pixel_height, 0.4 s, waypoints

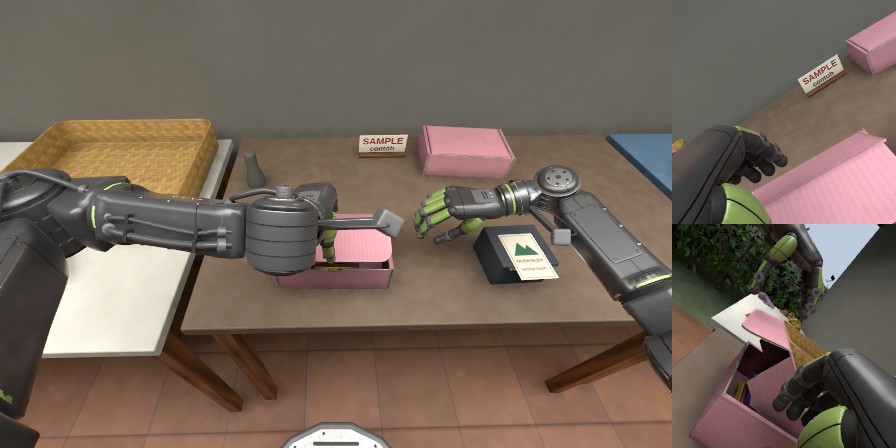R 189 464 376, -53 85 -1, -85 -53 0, 31, tips 15 24 124, 21 70 126, 4 70 125, -12 70 122, -27 72 109. L -10 384 322, 14 97 21, 1 21 -98, 79, tips 15 0 125, 21 -94 126, 4 -94 125, -13 -94 122, -27 -95 107. Base. Head 0 49. Camera 592, 0 75 66, 100 0 0

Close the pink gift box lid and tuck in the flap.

R405248086500500500499t500500500m500500500r500500500l500500500 L329237179499500500499t500500500i500500500r500500500l500500500
